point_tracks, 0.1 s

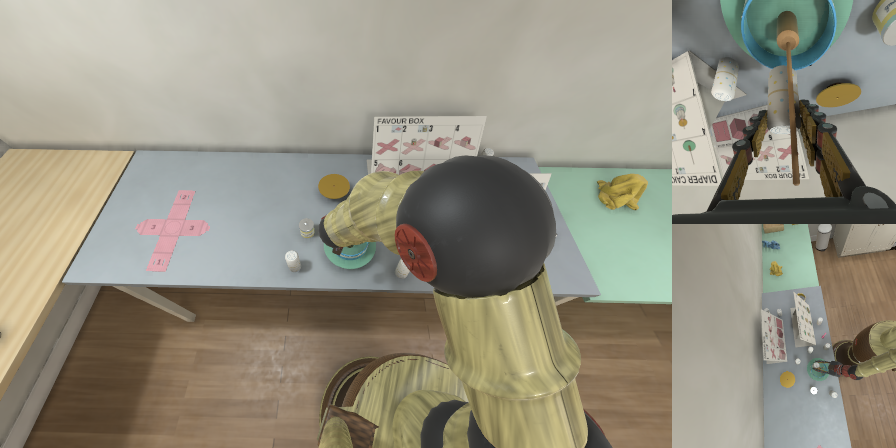R 73 -30 882, 26 -16 95, -93 -32 20, 43. Base. Camera 1779, 0 -52 -85
0: (349.8, 219.1, 0.767)
1: (366.6, 216.8, 0.876)
2: (348.3, 210.7, 0.888)
base: (0.000, 0.000, 0.000)

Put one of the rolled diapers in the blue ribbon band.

0: (349.4, 225.3, 0.796)
1: (364.4, 221.9, 0.905)
2: (349.2, 216.8, 0.916)
